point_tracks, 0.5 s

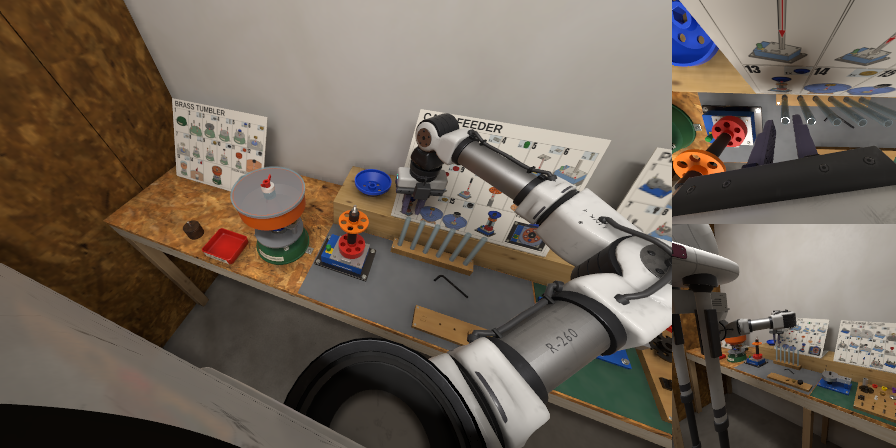R 205 -41 668, 0 64 77, 99 8 -7, 25. Base. Camera 670, 0 -64 -77
0: (421.9, 172.9, 0.576)
1: (401.7, 207.3, 0.670)
2: (418.3, 208.6, 0.666)
base: (0.000, 0.000, 0.000)

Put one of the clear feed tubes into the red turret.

0: (419.7, 180.1, 0.593)
1: (400.4, 212.7, 0.687)
2: (416.6, 213.9, 0.683)
